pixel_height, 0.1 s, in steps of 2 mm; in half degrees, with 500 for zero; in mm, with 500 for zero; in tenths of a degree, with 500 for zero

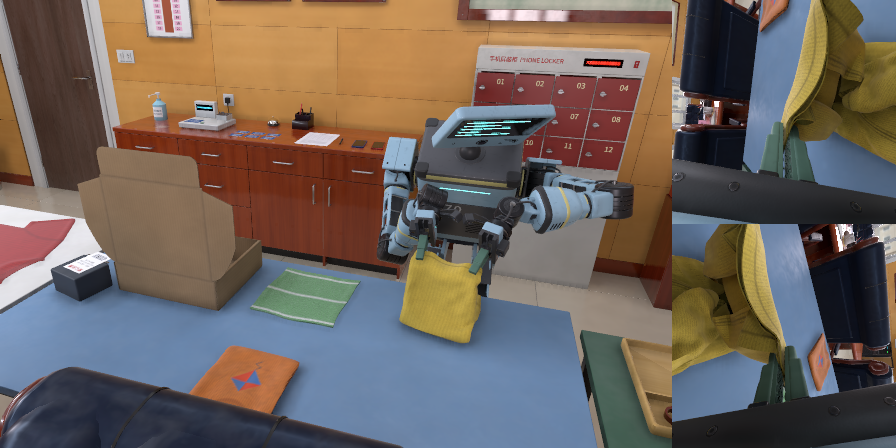R 235 605 1133, -26 50 -82, -25 -86 -45, 5. L 361 605 1062, -56 50 -66, 24 86 45, 4. Base. Camera 1536, 0 41 91, 100 -1 0

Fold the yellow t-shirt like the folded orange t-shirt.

R422259455495499502495 L474273455495500502496 B500500500
